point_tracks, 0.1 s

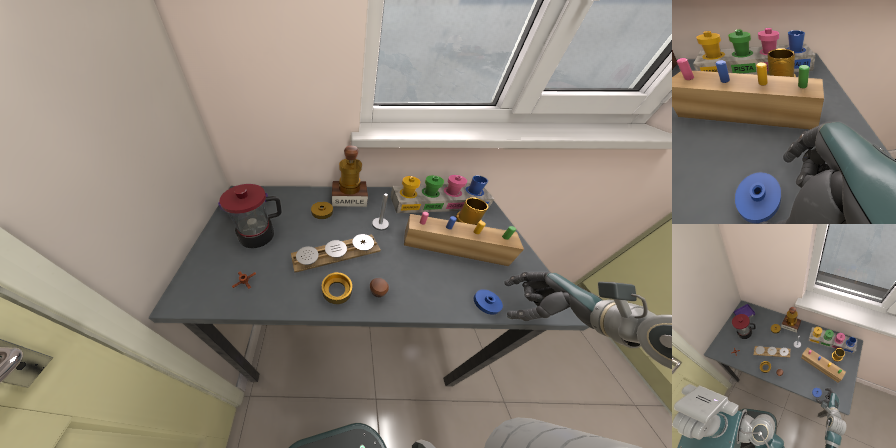R 395 164 500, -53 42 74, 43 -63 65, 46, tips 15 5 124, 15 88 125, 7 44 74, -10 40 66, -21 39 60. Base. Head -13 44. Camera 519, 0 -72 -70
0: (584.3, 285.3, 0.411)
1: (513.1, 309.6, 0.479)
2: (510.4, 284.6, 0.522)
3: (0.015, 0.005, 0.124)
4: (0.015, 0.088, 0.125)
5: (0.007, 0.044, 0.074)
6: (-0.010, 0.040, 0.066)
7: (-0.021, 0.039, 0.060)
base: (0.000, 0.000, 0.000)
head: (-0.226, 0.769)

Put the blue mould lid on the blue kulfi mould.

0: (576.6, 286.2, 0.419)
1: (507.6, 309.9, 0.487)
2: (505.4, 285.4, 0.530)
4: (0.015, 0.089, 0.125)
5: (0.006, 0.044, 0.074)
